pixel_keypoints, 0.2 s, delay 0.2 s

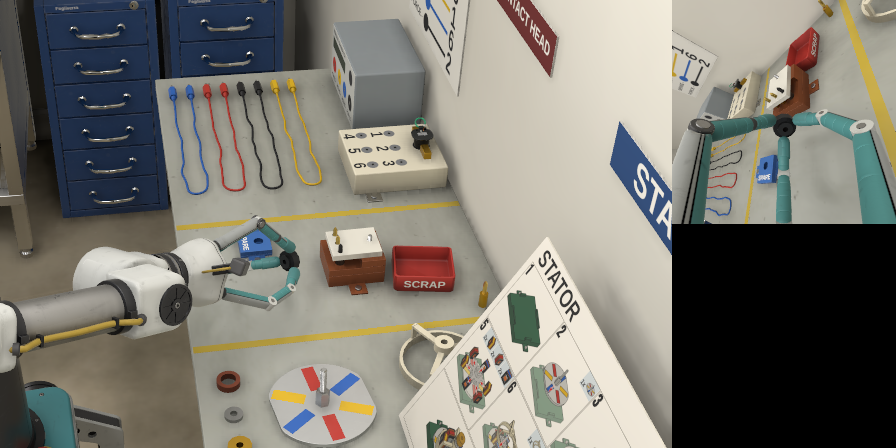R -69 49 1505, 63 -7 77, -26 92 29, 24, tips 0 -17 199, 16 10 199, -16 9 199. Base. Camera 1018, 4 -80 -60

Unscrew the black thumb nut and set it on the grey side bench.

R384603510450572509444600507t500506498i492496497m509496497 B500500500
